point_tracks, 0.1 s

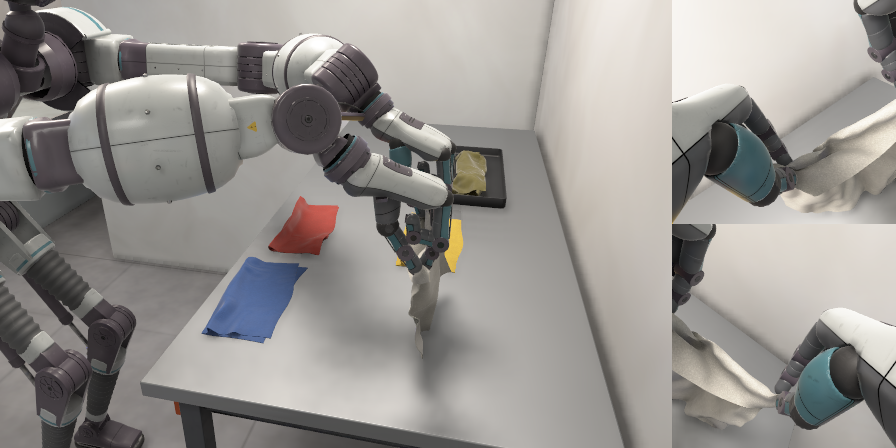R 115 49 754, 18 89 42, 98 -12 -16, 0, tips 18 50 151, 25 65 153, 9 56 79. L 154 -28 913, 17 91 38, -94 3 35, 0, tips 23 -48 152, 26 -68 153, 9 -56 79. Base. Camera 1435, 0 -90 -44
0: (408.7, 178.1, 0.703)
1: (411.9, 259.6, 0.755)
2: (426.6, 258.0, 0.752)
3: (0.018, 0.050, 0.151)
4: (0.025, 0.065, 0.153)
5: (0.009, 0.056, 0.079)
10: (419.5, 135.9, 0.867)
11: (421.5, 206.3, 0.916)
12: (433.5, 205.8, 0.909)
13: (0.023, -0.048, 0.152)
14: (0.026, -0.068, 0.153)
15: (0.009, -0.056, 0.079)
base: (0.000, 0.000, 0.000)

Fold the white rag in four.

0: (399.7, 186.5, 0.711)
1: (401.8, 266.5, 0.764)
2: (416.2, 265.2, 0.761)
3: (0.023, 0.069, 0.144)
4: (0.028, 0.048, 0.145)
10: (411.8, 142.9, 0.875)
11: (413.2, 212.1, 0.924)
12: (425.0, 211.9, 0.918)
13: (0.024, -0.066, 0.145)
14: (0.028, -0.051, 0.146)
15: (0.009, -0.055, 0.079)
